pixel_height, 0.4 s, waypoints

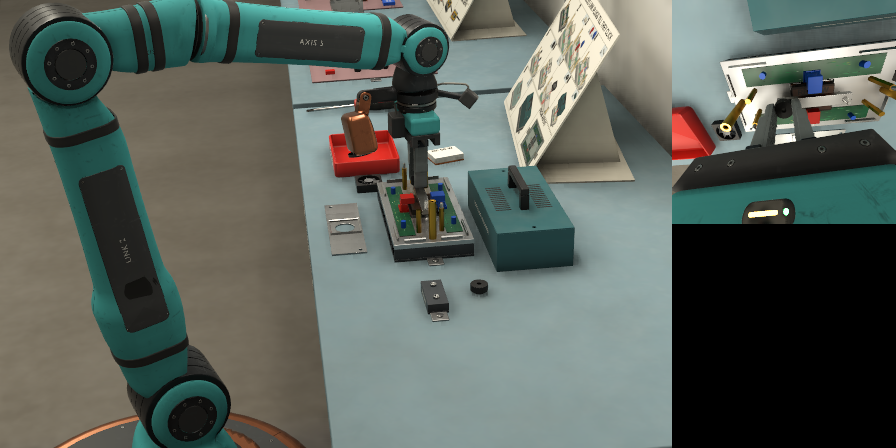R 97 712 1646, 0 100 0, 20 0 -98, 22. Base. Camera 782, -2 43 90, 100 5 0

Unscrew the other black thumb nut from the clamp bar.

R417175070499502500512
